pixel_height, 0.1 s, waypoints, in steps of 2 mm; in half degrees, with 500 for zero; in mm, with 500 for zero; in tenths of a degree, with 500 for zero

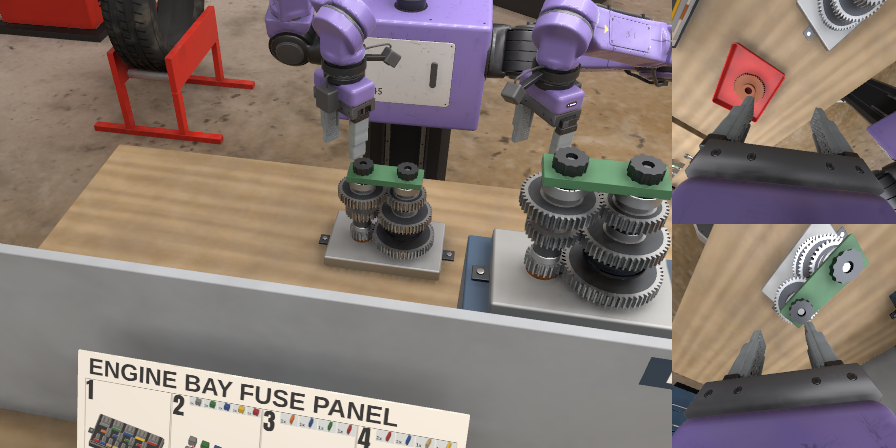R 5 634 931, -1 100 -1, 66 -1 -75, 56. L 319 625 893, 0 100 0, -41 0 91, 80. Base. Camera 1662, -1 66 75, 100 1 0

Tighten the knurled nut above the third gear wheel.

R319134516500499500524 L536147519499499500500 B500500500
